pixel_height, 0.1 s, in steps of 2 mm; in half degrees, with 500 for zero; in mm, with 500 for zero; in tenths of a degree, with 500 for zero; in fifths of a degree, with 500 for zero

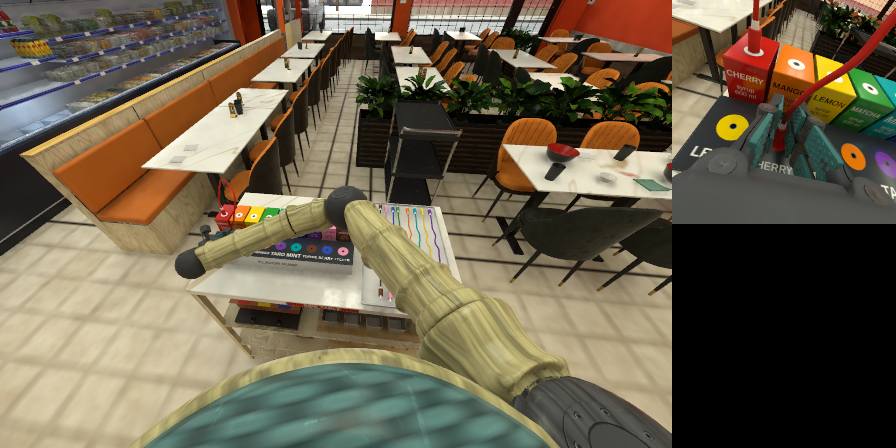R -398 679 599, 10 45 89, 99 0 -11, 14. Base. Head -11 46. Camera 1688, 0 72 70, 100 0 0

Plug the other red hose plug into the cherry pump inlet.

R233237497499500500486 B500500500
